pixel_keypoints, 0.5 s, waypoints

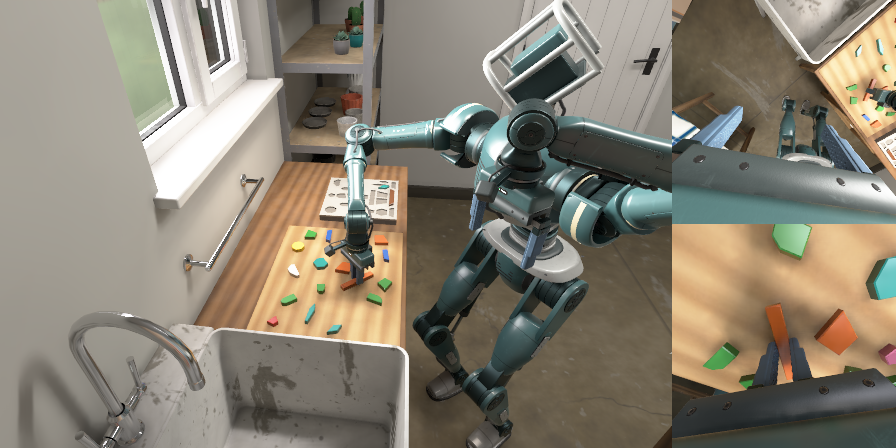R 65 165 1242, 3 81 58, -53 -48 70, 17. L 283 29 697, 3 81 58, -44 -51 74, 110. Base. Camera 887, -3 -81 -58

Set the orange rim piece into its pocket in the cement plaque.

R521510496523560502519554492
